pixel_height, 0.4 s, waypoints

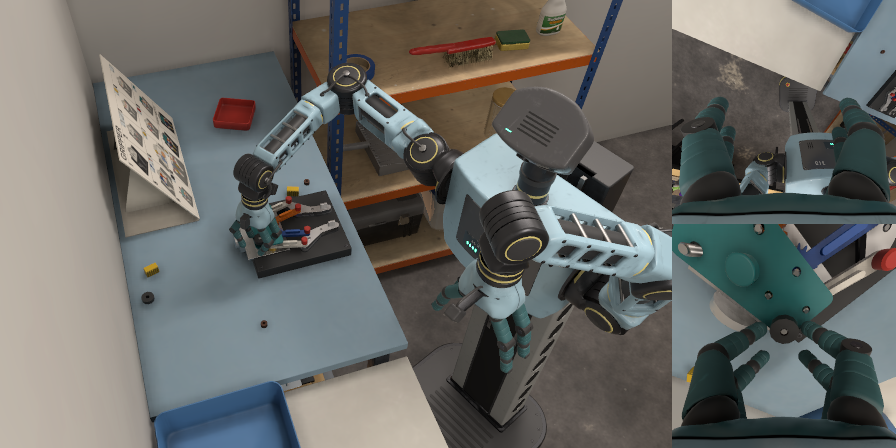R -164 1289 1039, -4 100 -7, 89 0 -46, 34, tips 18 -25 131, 19 25 131, -19 25 131, -19 -25 131. L 226 843 530, 0 100 0, -65 0 76, 112, tips 19 66 131, 19 -66 131, -19 -66 131, -19 66 131. Base. Camera 1375, 2 76 65, 100 -2 0

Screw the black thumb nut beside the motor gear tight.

R263241087501371500499t500500500i500500500m500500500r500500500 L480327532500500500500 B500500501
